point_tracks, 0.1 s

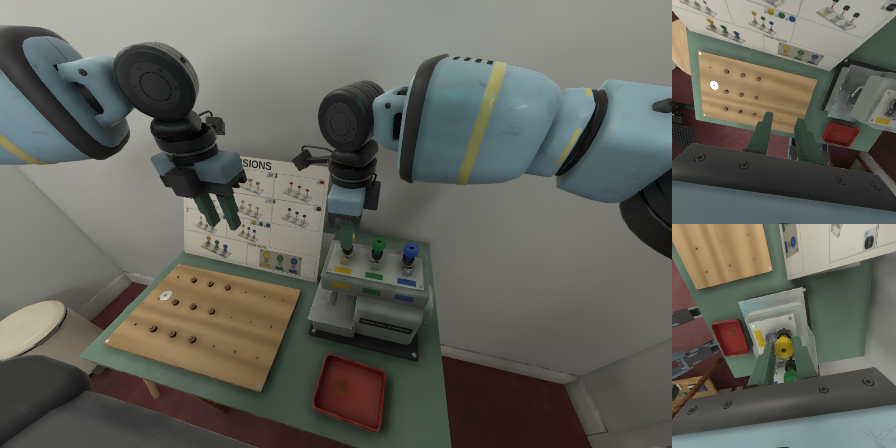R 23 22 416, 0 75 66, 22 -64 73, 25. L -198 -7 393, 0 75 66, 97 15 -17, 31. Base. Head 13 41. Camera 505, 0 -75 -66
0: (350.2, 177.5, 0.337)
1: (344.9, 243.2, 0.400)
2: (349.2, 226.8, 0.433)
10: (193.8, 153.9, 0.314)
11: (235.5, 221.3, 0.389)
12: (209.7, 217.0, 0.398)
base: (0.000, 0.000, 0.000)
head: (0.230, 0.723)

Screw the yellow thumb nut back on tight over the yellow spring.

0: (349.4, 177.3, 0.337)
1: (345.1, 241.9, 0.402)
2: (347.8, 227.6, 0.430)
10: (193.5, 153.9, 0.314)
11: (235.3, 221.3, 0.389)
12: (209.5, 217.0, 0.398)
head: (0.228, 0.723)
